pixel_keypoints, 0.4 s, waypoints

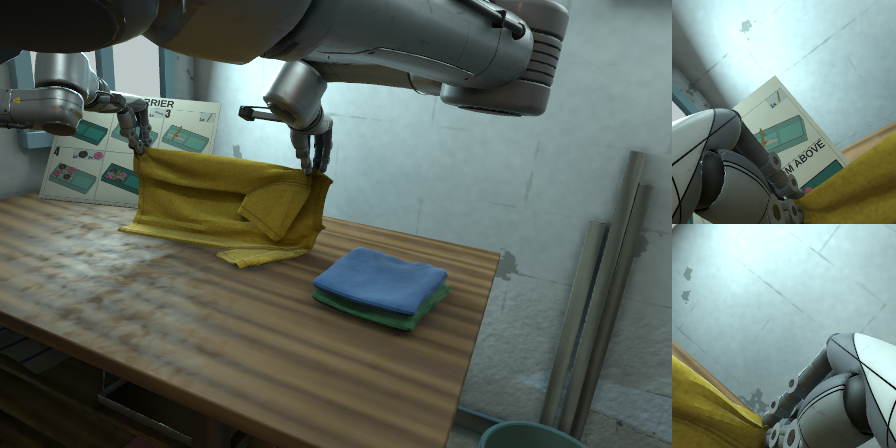R -52 -116 896, 1 75 66, 23 -64 73, 0, tips 17 41 134, 27 53 135, 5 53 136, -11 51 131. L -416 -168 965, 1 75 66, -23 65 -73, 0, tips 17 -40 135, 25 -53 135, 7 -54 135, -11 -51 132. Camera 344, 8 -95 -30

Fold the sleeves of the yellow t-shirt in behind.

R470331502472417503474408503t505537481i492478489m500488494r500500500 L289305502305386503310379503t505461481i494521489m499509494r500500500
